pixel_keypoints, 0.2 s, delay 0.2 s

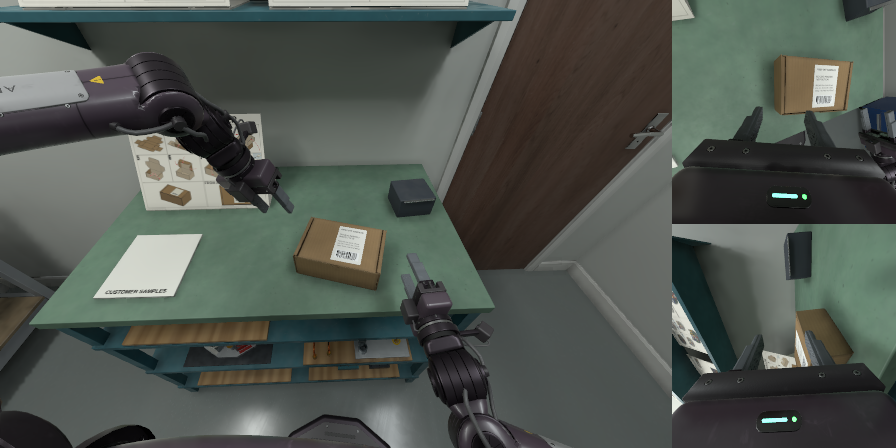R 160 99 528, -11 -65 75, 1 76 65, 60. L -134 -38 543, 35 52 78, 91 3 -42, 60. Base. Head 6 46. Camera 576, 0 -69 -72

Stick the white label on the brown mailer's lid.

R596645502577548502570583502 L406416501455472501426472501 B500500500
